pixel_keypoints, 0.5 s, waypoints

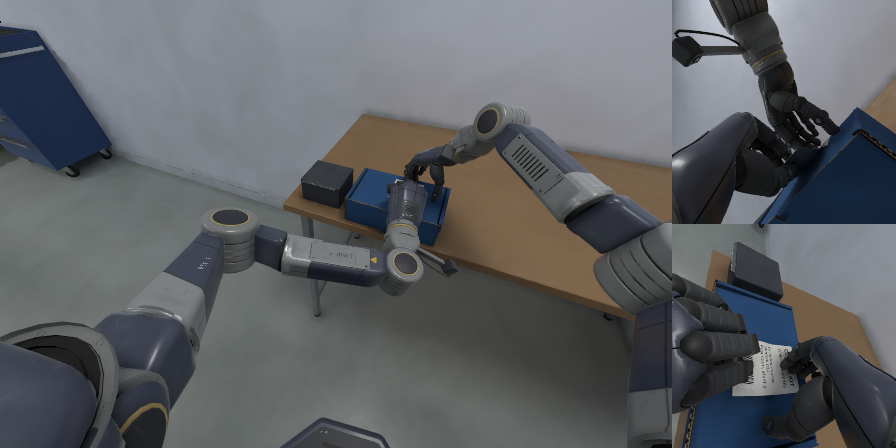R 219 -88 671, 1 71 70, -59 -56 58, 64, tips 15 7 124, 21 85 126, 4 87 125, -13 87 122, -27 89 109. L 167 -66 633, 2 -25 97, -32 91 25, 0, tips 16 -41 124, 21 -52 125, 4 -50 125, -12 -46 121, -28 -49 109. Base. Head 13 45. Camera 1309, 0 -70 -71

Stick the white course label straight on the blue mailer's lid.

R594388510597465503570439511t500500500i501503499m500500500r500500500 L581472501566464501569453501t502489496i499508496m500504498r500500500l500500500 B500500500 E499500
